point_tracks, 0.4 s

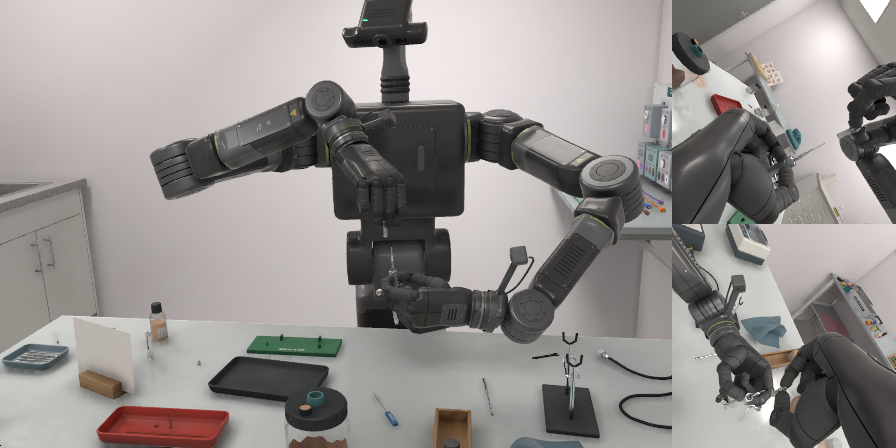R 76 9 959, 7 98 18, 55 11 -83, 0, tips 18 35 106, 19 54 108, 6 44 68, -10 41 60, -22 40 54. L 84 86 989, -71 -34 61, 69 -22 68, 0, tips 19 -36 106, 19 -55 108, 7 -45 62, -11 -43 55, -23 -42 51. Base. Camera 502, -4 -97 -24
0: (379.0, 152.2, 0.938)
1: (379.7, 228.3, 0.968)
2: (387.6, 229.8, 0.951)
3: (0.018, 0.035, 0.106)
4: (0.019, 0.054, 0.108)
5: (0.006, 0.044, 0.068)
6: (-0.010, 0.041, 0.060)
7: (-0.022, 0.040, 0.054)
10: (448.5, 308.3, 0.915)
11: (390.9, 274.7, 0.996)
12: (383.0, 278.2, 0.982)
13: (0.019, -0.036, 0.106)
14: (0.019, -0.055, 0.108)
15: (0.007, -0.045, 0.062)
16: (-0.011, -0.043, 0.055)
17: (-0.023, -0.042, 0.051)
base: (0.000, 0.000, 0.000)

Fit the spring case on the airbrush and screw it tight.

0: (386.1, 155.9, 0.940)
1: (386.6, 231.7, 0.969)
2: (394.4, 233.3, 0.953)
3: (0.018, 0.038, 0.106)
4: (0.019, 0.052, 0.106)
7: (-0.021, 0.040, 0.054)
10: (448.2, 308.0, 0.915)
11: (390.6, 274.6, 0.996)
12: (382.7, 278.1, 0.982)
13: (0.020, -0.055, 0.095)
14: (0.024, -0.035, 0.090)
17: (-0.022, -0.042, 0.050)
